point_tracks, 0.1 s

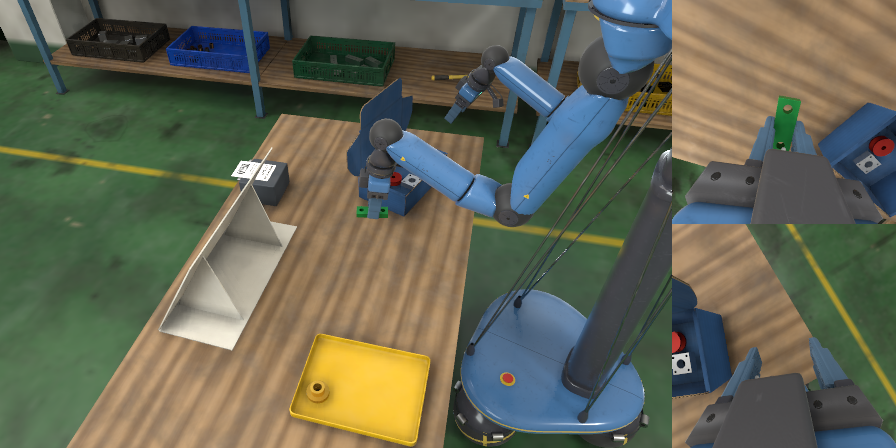R 378 -351 1673, -30 50 81, 59 -57 57, 69. L 96 -37 1351, -8 72 68, 7 -68 73, 27. Base. Camera 1027, -4 -73 -69
0: (474.9, 84.3, 1.576)
1: (448.5, 117.8, 1.648)
2: (461.6, 105.0, 1.699)
10: (379.0, 170.9, 1.269)
11: (372.8, 202.2, 1.369)
12: (372.5, 214.5, 1.334)
base: (0.000, 0.000, 0.000)

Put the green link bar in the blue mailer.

0: (475.0, 84.3, 1.576)
1: (448.5, 117.8, 1.648)
2: (461.7, 105.0, 1.699)
10: (383.6, 158.4, 1.305)
11: (378.1, 192.4, 1.396)
12: (376.8, 197.3, 1.382)
